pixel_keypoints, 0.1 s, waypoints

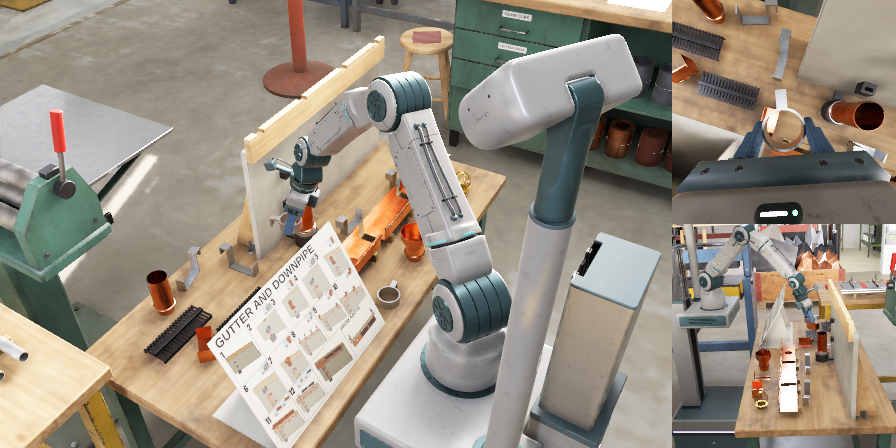R -112 -6 1628, -27 71 66, 17 -63 75, 57. Base. Camera 1211, -4 -77 -64

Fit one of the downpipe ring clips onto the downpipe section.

R478421527461481534474459526
